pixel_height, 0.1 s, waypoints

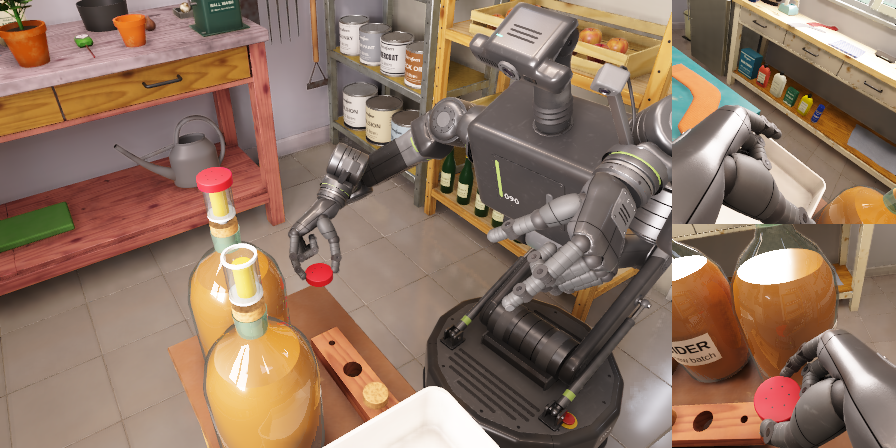R -58 650 738, 18 72 -67, -97 0 -26, 30, tips 15 14 124, 15 76 125, 7 43 64, -10 41 57, -22 41 52. L 167 365 415, -80 59 8, 10 0 99, 64, tips 15 7 125, 15 -101 125, 6 -44 74, -10 -40 66, -22 -39 59. Camera 800, -2 59 80, 100 4 0

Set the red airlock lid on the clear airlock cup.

R318252200499499501486t502519497i502482496m500500499r500501499l500500500 L506264436500501499501t500500500i500500500m500500500r500500501l500500500
